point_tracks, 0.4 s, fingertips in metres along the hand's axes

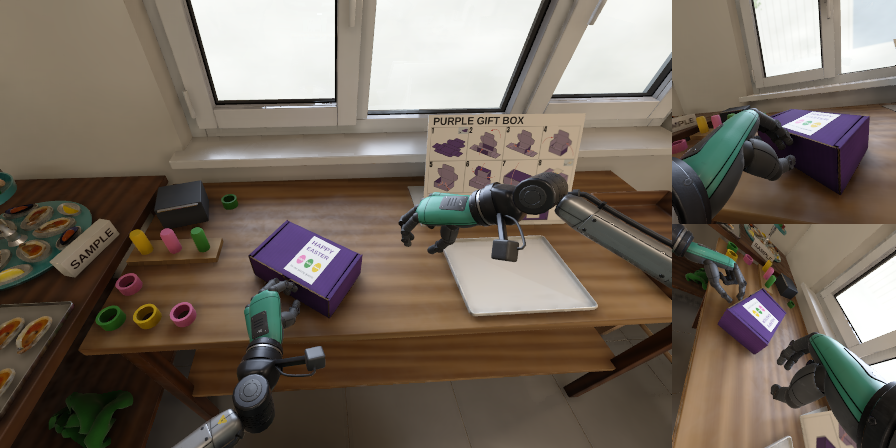R 167 38 569, -7 59 81, -88 -42 23, 31, tips 15 24 125, 24 70 125, 6 69 125, -10 40 66, -22 39 59. L -91 153 604, 29 0 96, 44 89 -13, 14, tips 15 -32 124, 24 -61 126, 7 -62 125, -10 -40 66, -22 -39 59. Base. Head -3 40. Camera 589, 0 -72 -70
0: (442.7, 203.2, 0.472)
1: (432.3, 248.1, 0.563)
2: (408.0, 237.0, 0.575)
3 thumb: (0.015, 0.024, 0.125)
4 index: (0.024, 0.070, 0.125)
5 middle: (0.006, 0.069, 0.125)
6 ring: (-0.010, 0.040, 0.066)
7 little: (-0.022, 0.039, 0.059)
10: (260.7, 313.6, 0.489)
11: (294.8, 304.2, 0.602)
12: (287.9, 289.0, 0.607)
13 thumb: (0.015, -0.032, 0.124)
14 index: (0.024, -0.061, 0.126)
15 middle: (0.007, -0.062, 0.125)
16 ring: (-0.010, -0.040, 0.066)
17 little: (-0.022, -0.039, 0.059)
base: (0.000, 0.000, 0.000)
head: (-0.060, 0.694)

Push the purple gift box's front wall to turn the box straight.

0: (442.7, 203.0, 0.472)
1: (432.4, 248.0, 0.563)
2: (407.8, 236.7, 0.574)
3 thumb: (0.014, 0.024, 0.125)
7 little: (-0.021, 0.040, 0.059)
10: (262.2, 313.1, 0.490)
11: (296.2, 304.4, 0.602)
12: (289.4, 288.7, 0.607)
13 thumb: (0.015, -0.033, 0.124)
14 index: (0.024, -0.062, 0.126)
15 middle: (0.007, -0.061, 0.125)
17 little: (-0.021, -0.039, 0.059)
